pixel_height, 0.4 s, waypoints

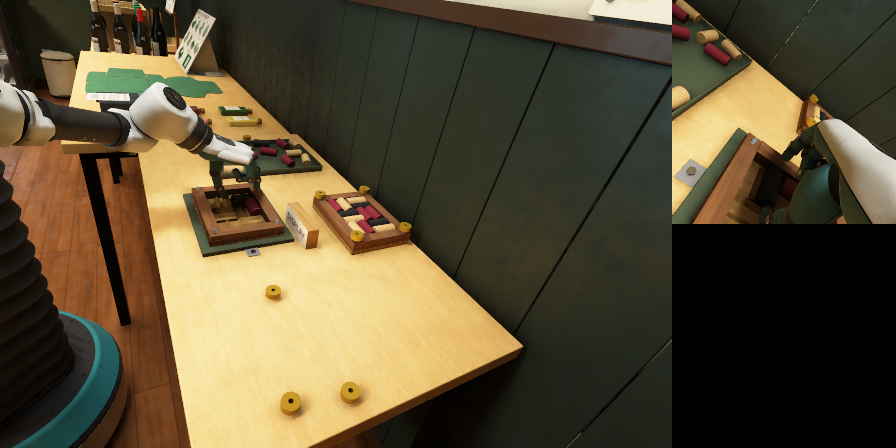R -151 380 696, 17 98 9, 86 -19 47, 37, tips 15 11 124, 15 82 126, 6 43 73, -10 41 63, -22 40 58. Base. Camera 430, 8 53 84, 99 -15 0

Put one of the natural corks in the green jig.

R236155060491509518501t500500500i500500500m500500501r500499502l500500501 B500500500
